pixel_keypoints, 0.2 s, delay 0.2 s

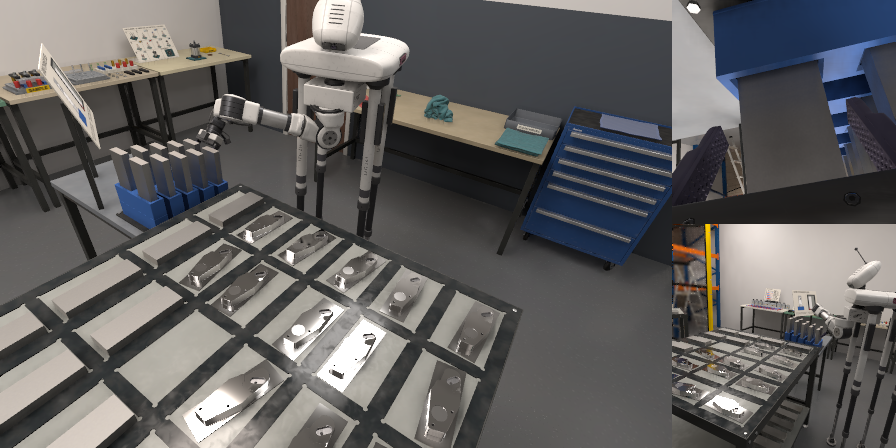R -609 -296 1656, -44 89 -8, 83 37 -42, 96. Base. Camera 820, 6 -81 -58

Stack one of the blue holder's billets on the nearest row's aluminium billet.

R373373499
